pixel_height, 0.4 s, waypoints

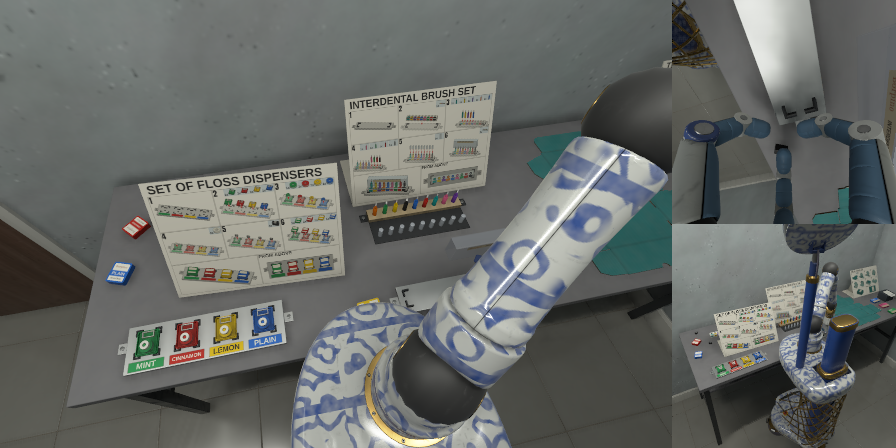R 397 751 317, 0 100 0, 58 0 82, 33, tips 0 -25 132, 21 12 133, -21 12 133. Base. Head -10 57. Camera 799, 0 83 55, 100 0 0

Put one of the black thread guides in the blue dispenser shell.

R530291040501524499499t500500500i500500500m500500500 B500500500
